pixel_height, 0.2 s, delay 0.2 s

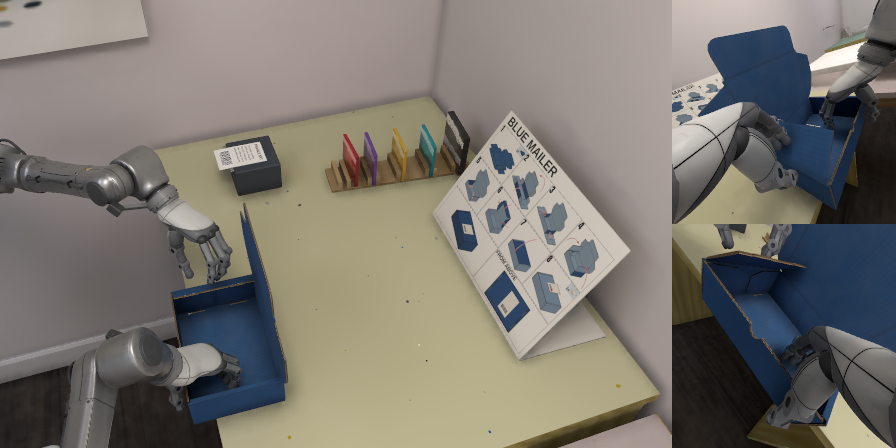R -238 1053 630, -4 100 -5, 77 6 64, 79, tips 11 4 134, 25 99 135, 6 99 135, -11 99 131. L -258 971 832, 11 93 -35, -91 24 35, 41, tips 14 -22 134, 25 -79 136, 6 -80 136, -11 -80 131. Base. Camera 1074, 0 71 71, 100 -1 0

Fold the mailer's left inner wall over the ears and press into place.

R200392010498500504507t500500500i501500501m502513502r500500500 L205274097505535489501t500499500i500499500m500502500r500500500 B500500500
